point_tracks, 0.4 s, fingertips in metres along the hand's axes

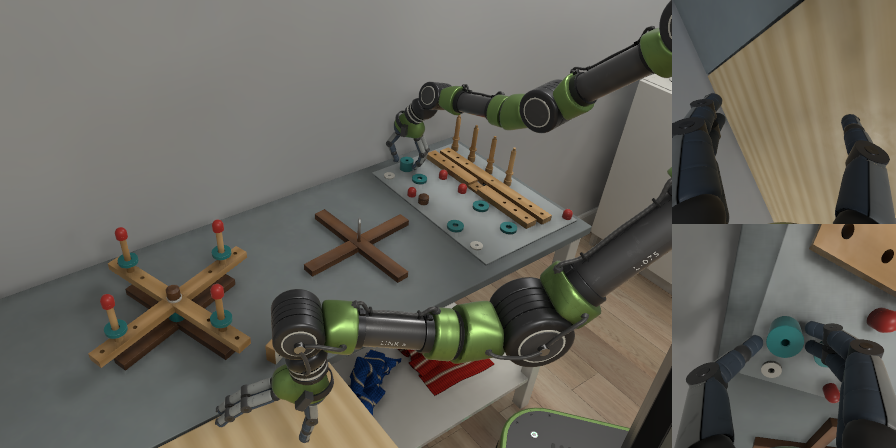R 207 -187 1858, -1 79 62, 88 30 -37, 46, tips 0 -32 145, 12 31 147, -12 31 146. L -113 322 1017, -53 70 48, 84 36 40, 126, tips 0 75 145, 12 -74 147, -12 -74 147. Base. Camera 1033, 1 -79 -62
0: (408.6, 123.0, 1.784)
1: (395.1, 156.3, 1.871)
2: (415.9, 162.2, 1.846)
3 thumb: (0.000, -0.032, 0.145)
4 index: (0.012, 0.031, 0.147)
5 middle: (-0.012, 0.031, 0.146)
10: (302.6, 379.9, 0.960)
11: (303.9, 433.9, 1.046)
12: (223.4, 412.3, 0.988)
13 thumb: (0.000, 0.075, 0.145)
14 index: (0.012, -0.074, 0.147)
15 middle: (-0.012, -0.074, 0.147)
base: (0.000, 0.000, 0.000)

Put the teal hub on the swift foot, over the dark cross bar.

0: (408.6, 123.0, 1.784)
1: (397.1, 156.9, 1.868)
2: (413.9, 161.6, 1.848)
3 thumb: (0.000, -0.024, 0.145)
4 index: (0.012, 0.023, 0.147)
5 middle: (-0.012, 0.025, 0.146)
10: (302.5, 379.9, 0.960)
11: (303.9, 433.9, 1.046)
12: (223.3, 412.3, 0.988)
